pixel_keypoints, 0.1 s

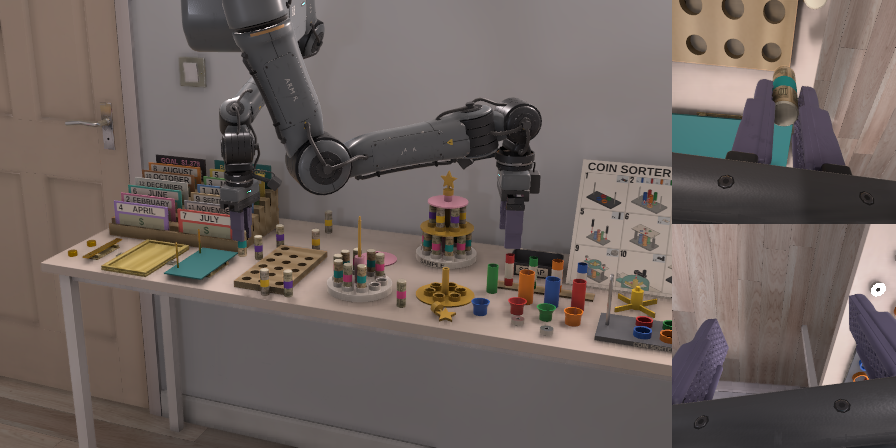R 318 15 1608, 1 95 32, 9 -32 94, 94. L -220 23 2059, 1 94 33, -45 30 -84, 19. Base. Camera 824, -1 -95 -32

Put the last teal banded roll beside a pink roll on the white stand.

R676416500 L415434492415511493420504491 B500500500
